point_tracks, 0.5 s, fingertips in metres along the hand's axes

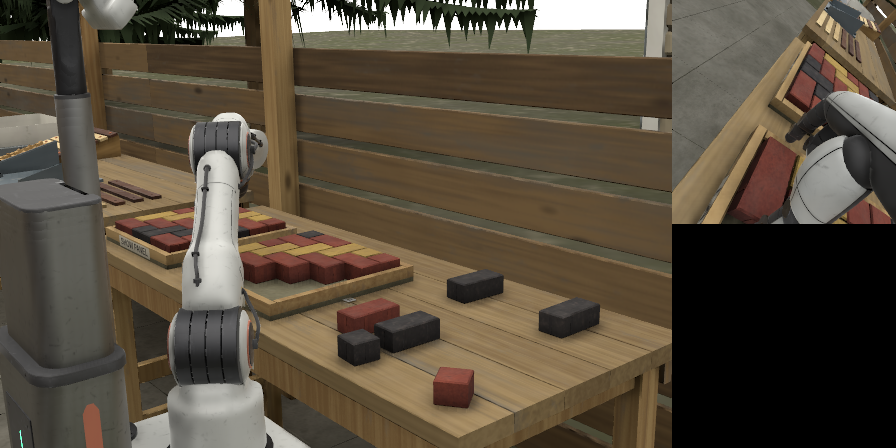R -288 60 2028, 3 97 25, -60 -18 78, 84, tips 21 -4 177, 21 137 179, 9 64 89, -13 60 80, -32 59 72. Base. Camera 630, -3 -97 -25
0: (211.5, 199.1, 1.998)
1: (225.8, 252.2, 1.987)
2: (204.7, 243.5, 2.068)
3 thumb: (0.021, -0.004, 0.177)
4 index: (0.021, 0.137, 0.179)
5 middle: (0.009, 0.064, 0.089)
6 ring: (-0.013, 0.060, 0.080)
7 little: (-0.032, 0.059, 0.072)
base: (0.000, 0.000, 0.000)

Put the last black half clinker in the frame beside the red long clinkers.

0: (230.5, 192.7, 1.906)
1: (243.3, 247.6, 1.902)
2: (225.0, 240.3, 1.969)
3 thumb: (0.021, 0.009, 0.177)
4 index: (0.021, 0.125, 0.178)
5 middle: (0.009, 0.062, 0.105)
6 ring: (-0.014, 0.057, 0.094)
7 little: (-0.030, 0.055, 0.084)
